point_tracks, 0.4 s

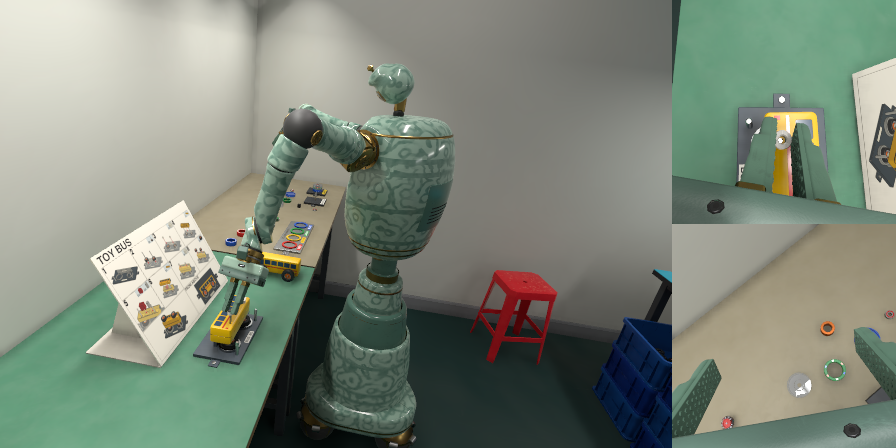R -258 -400 1975, -61 51 61, 58 -23 78, 110. L -262 210 1004, -29 93 -24, -94 -23 27, 14. Base. Camera 720, 12 -92 -37
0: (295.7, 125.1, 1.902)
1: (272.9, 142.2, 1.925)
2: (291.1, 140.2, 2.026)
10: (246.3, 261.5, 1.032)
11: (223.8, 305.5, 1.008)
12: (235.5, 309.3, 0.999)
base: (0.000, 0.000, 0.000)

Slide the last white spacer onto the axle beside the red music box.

0: (295.7, 125.1, 1.903)
1: (272.9, 142.2, 1.925)
2: (291.1, 140.2, 2.026)
10: (245.9, 268.1, 1.039)
11: (224.2, 312.1, 1.014)
12: (234.4, 315.5, 1.006)
